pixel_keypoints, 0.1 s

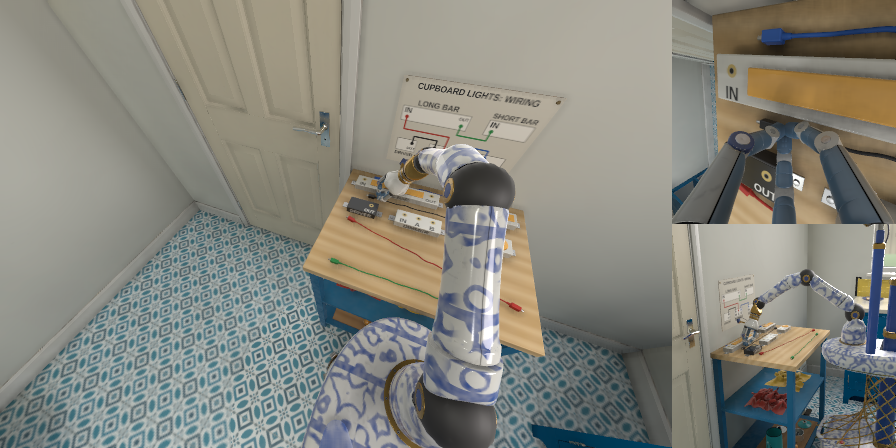R 174 -114 874, -36 28 89, 60 80 -1, 0, tips 0 -6 147, 7 5 148, -7 4 148. Base. Camera 659, 0 -60 -80

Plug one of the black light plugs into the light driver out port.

R561435505541453505544459505t500505497i494496496m505496496
